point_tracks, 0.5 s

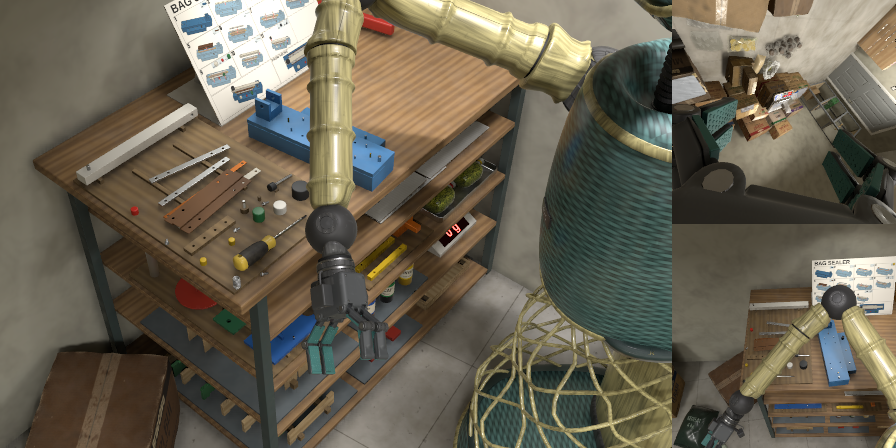R 18 227 1383, 11 94 -31, 66 -30 -68, 112. Base. Camera 1276, 0 -71 -70
0: (337.8, 292.8, 1.420)
1: (319.5, 373.6, 1.428)
2: (375.4, 357.7, 1.338)
base: (0.000, 0.000, 0.000)

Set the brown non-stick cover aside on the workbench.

0: (271.2, 264.3, 1.560)
1: (259.4, 334.5, 1.594)
2: (299.0, 327.5, 1.490)
